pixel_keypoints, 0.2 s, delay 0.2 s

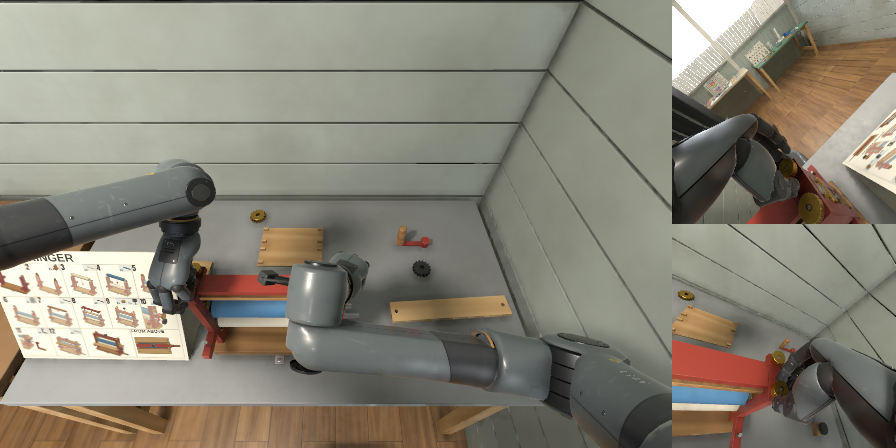R 8 131 625, 0 64 77, 45 -69 57, 15, tips 15 30 123, 25 64 125, 6 59 124, -14 43 56. L -295 129 622, 0 63 77, 19 -76 62, 35, tips 16 -21 123, 26 -72 124, 6 -72 124, -13 -41 64. Base. Head 0 50. Camera 850, 0 -64 -77

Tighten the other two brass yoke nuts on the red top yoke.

R502547500499605506504592493t505525491i499488496m500488495r500500500 L319546493350576498343619491t500500500i500500500m500500500r500500502
